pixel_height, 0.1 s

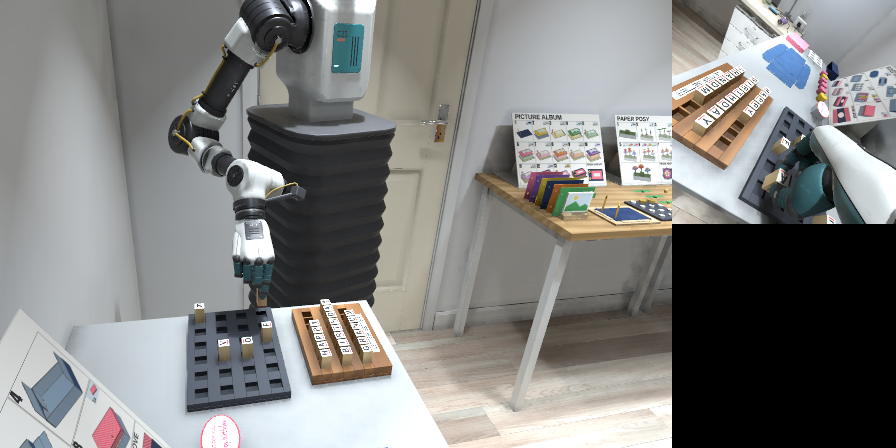R -110 518 814, 1 100 -5, 26 -5 -96, 4, tips 15 33 124, 16 60 126, 7 44 67, -10 40 59, -21 40 53. Base. Camera 578, 3 41 91, 100 -7 0

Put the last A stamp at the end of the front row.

R269278083500484501496t501512496i502489496m500500498r500501499l500501498 B500500500
